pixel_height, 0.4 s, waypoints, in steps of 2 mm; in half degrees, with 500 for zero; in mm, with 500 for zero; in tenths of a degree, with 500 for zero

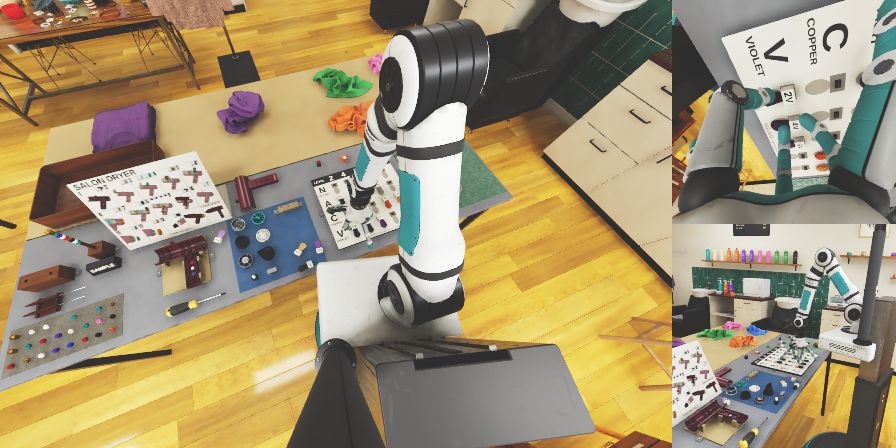R 78 810 389, 0 100 -2, 72 1 69, 43, tips 0 -31 147, 112 -37 129, 17 23 147, -17 24 146, -112 -37 129. Base. Camera 1688, 0 90 43, 100 0 0

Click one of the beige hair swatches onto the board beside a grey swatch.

R329231439500404501499i500500500m500500500r500501500l500500500 B500500500
